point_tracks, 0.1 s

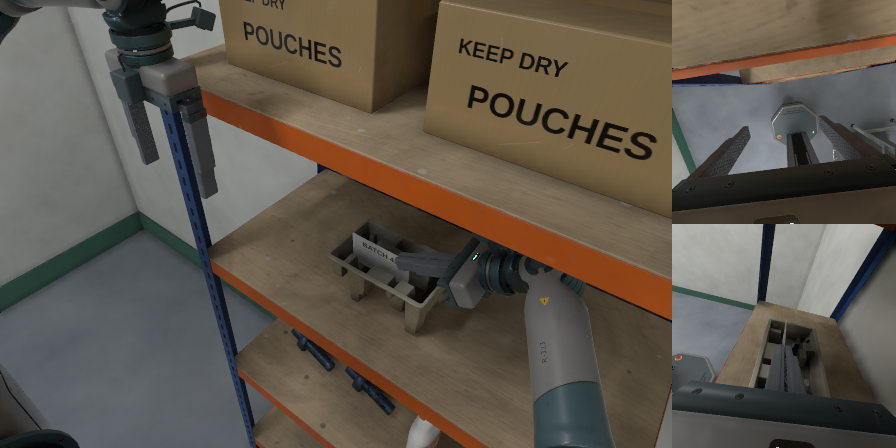R 122 66 823, -65 -2 76, 63 -58 52, 1. L -232 -78 677, 0 77 64, 78 40 -48, 128. Camera 721, 0 -77 -64
0: (462.0, 266.5, 0.732)
1: (400.7, 264.2, 0.817)
2: (407.3, 256.8, 0.828)
10: (155.8, 91.2, 0.600)
11: (209.1, 187.8, 0.642)
12: (146.8, 152.7, 0.713)

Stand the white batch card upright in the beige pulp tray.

0: (459.6, 273.0, 0.740)
1: (399.5, 271.0, 0.826)
2: (405.7, 263.9, 0.837)
10: (155.6, 91.3, 0.600)
11: (209.1, 187.8, 0.641)
12: (146.7, 152.7, 0.713)
